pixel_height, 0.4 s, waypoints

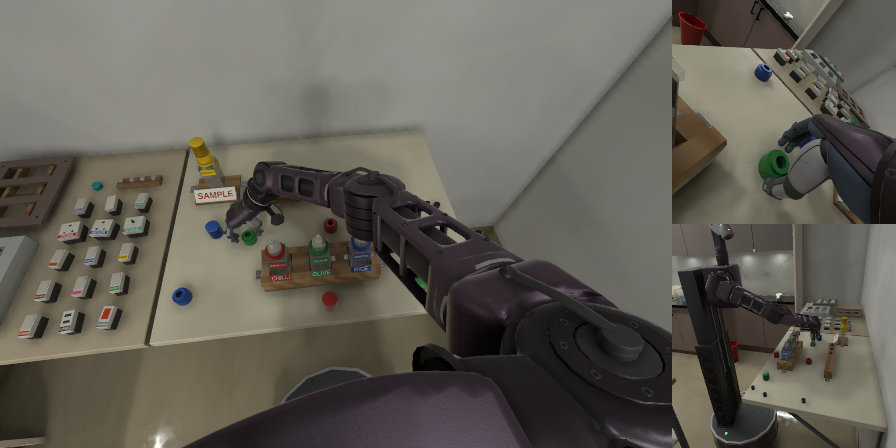R -223 633 369, 0 100 -1, -97 0 -24, 44, tips 13 12 104, 20 68 106, 5 67 105, -8 34 56, -18 32 50. Base. Head -19 58. Camera 660, 0 84 54, 100 0 0

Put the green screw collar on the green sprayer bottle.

R248236017500500500487t500506500i500492500m500492500r500500499l500500500 E501500
